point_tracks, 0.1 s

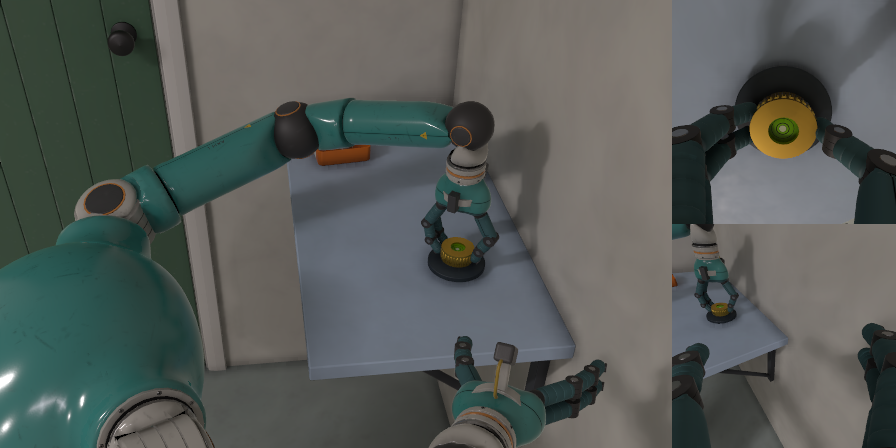R 213 154 832, 47 -30 83, 88 17 -44, 126, tips 0 -75 146, 12 74 147, -12 74 147. L 203 40 1244, 3 79 61, 83 33 -46, 45, tips 0 32 145, 12 -30 146, -12 -31 146. Base. Camera 809, 0 -80 -59
0: (494.0, 416.8, 0.733)
1: (463.5, 345.4, 0.865)
2: (594.0, 378.4, 0.800)
3: (0.000, -0.075, 0.146)
4: (0.012, 0.074, 0.147)
5: (-0.012, 0.074, 0.147)
10: (462.7, 188.3, 1.170)
11: (475.1, 253.9, 1.229)
12: (439.7, 240.6, 1.259)
13: (0.000, 0.032, 0.145)
14: (0.012, -0.030, 0.146)
15: (-0.012, -0.031, 0.146)
base: (0.000, 0.000, 0.000)

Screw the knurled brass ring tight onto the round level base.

0: (493.8, 416.7, 0.733)
1: (463.3, 345.4, 0.865)
2: (593.9, 378.3, 0.800)
10: (462.4, 189.9, 1.170)
11: (465.7, 257.2, 1.226)
12: (447.5, 240.6, 1.261)
13: (0.000, 0.016, 0.141)
14: (0.012, -0.019, 0.144)
15: (-0.012, -0.018, 0.143)
